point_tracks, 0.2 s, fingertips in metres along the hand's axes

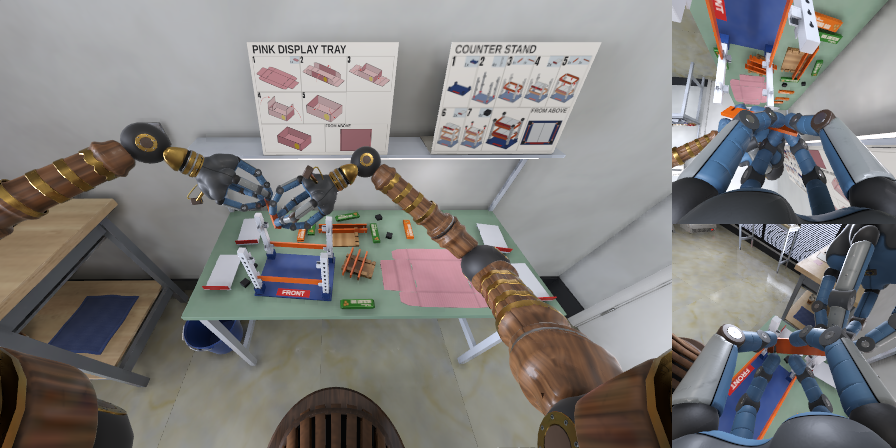R -157 -19 638, -84 53 10, -14 -40 90, 31, tips 0 -27 178, 25 -1 178, -1 24 177, -22 0 176. L -209 -80 661, 68 32 66, -66 -10 74, 7, tips 0 14 178, 12 2 178, -1 -13 178, -13 -2 178. Base. Head 0 46. Camera 767, 0 -69 -72
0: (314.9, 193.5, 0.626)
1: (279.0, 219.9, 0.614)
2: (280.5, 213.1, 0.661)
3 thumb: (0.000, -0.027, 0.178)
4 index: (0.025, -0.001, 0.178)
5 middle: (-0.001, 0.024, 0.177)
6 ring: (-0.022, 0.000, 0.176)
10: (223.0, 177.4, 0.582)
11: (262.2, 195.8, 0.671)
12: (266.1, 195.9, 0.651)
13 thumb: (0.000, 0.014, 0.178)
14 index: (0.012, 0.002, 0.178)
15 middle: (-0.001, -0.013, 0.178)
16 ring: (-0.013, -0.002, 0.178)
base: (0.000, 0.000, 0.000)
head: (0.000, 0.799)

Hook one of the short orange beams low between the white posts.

0: (315.0, 193.5, 0.626)
1: (278.8, 221.2, 0.606)
2: (280.7, 212.0, 0.669)
3 thumb: (0.000, -0.034, 0.179)
4 index: (0.036, 0.001, 0.179)
5 middle: (0.000, 0.036, 0.179)
6 ring: (-0.037, -0.001, 0.178)
10: (223.1, 177.3, 0.582)
11: (262.7, 195.8, 0.668)
12: (265.7, 195.9, 0.653)
13 thumb: (0.000, 0.002, 0.172)
14 index: (-0.002, -0.003, 0.169)
15 middle: (0.000, 0.004, 0.168)
16 ring: (0.004, 0.004, 0.168)
